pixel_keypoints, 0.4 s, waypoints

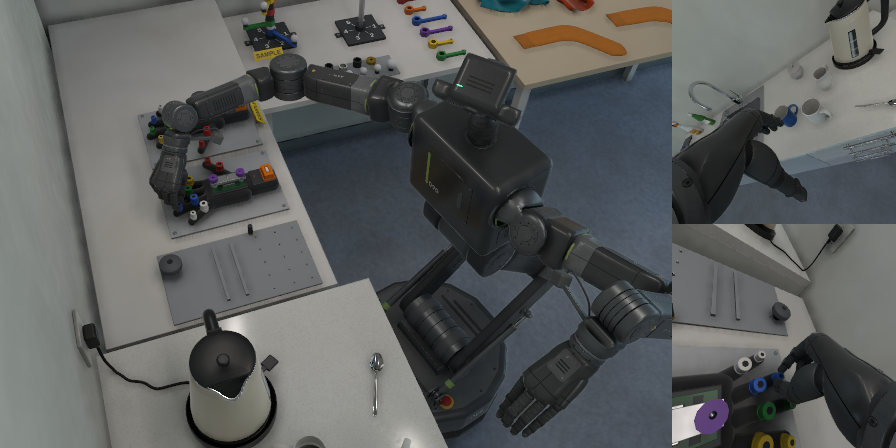R -396 -52 1743, -4 66 75, -26 72 -65, 2, tips 15 34 124, 17 58 125, 7 44 64, -9 41 57, -21 41 52. L 318 282 1132, -4 62 79, 83 -42 37, 96, tips 15 12 123, 21 -106 124, 4 -106 125, -13 -107 122, -28 -104 102. Base. Camera 2250, 4 -62 -78

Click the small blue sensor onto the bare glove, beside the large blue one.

R336414496345459498340472495t500497500i499503500m500500501r500500501l501500500 L714706500 B500500501
